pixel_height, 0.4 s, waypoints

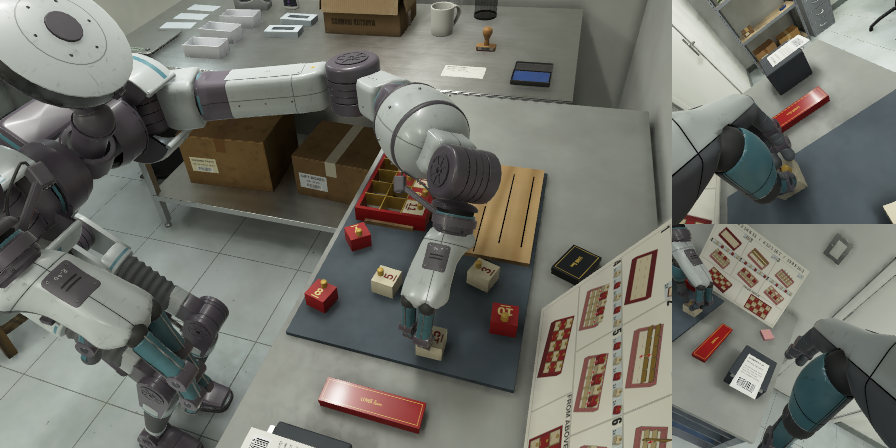R -258 482 346, -1 100 0, 93 1 -36, 119, tips 21 -14 152, 30 130 154, 6 130 155. L 76 701 557, 0 100 1, 40 -1 92, 14, tips 21 -41 153, 33 -75 154, 9 -76 155. Base. Camera 765, -6 65 76, 100 9 0

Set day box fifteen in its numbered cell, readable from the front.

R141368283t500500500 L424325060500500500494t500496500i500504500m500505499 B500500500
